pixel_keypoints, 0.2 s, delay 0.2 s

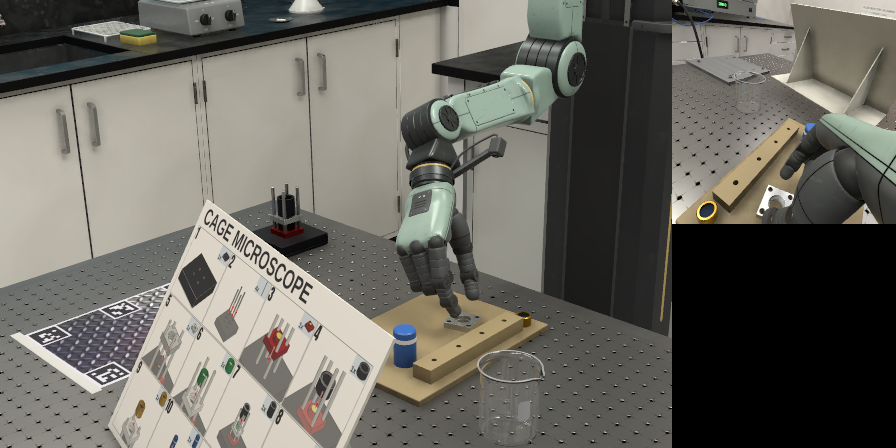R 176 102 1422, 37 92 12, -52 31 -80, 24, tips 20 26 149, 19 86 150, 8 53 89, -13 49 79. Camera 660, -3 -93 -36

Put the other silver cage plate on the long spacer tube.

R594491500630601498618617501t500502500i500497500m500500500r500500500
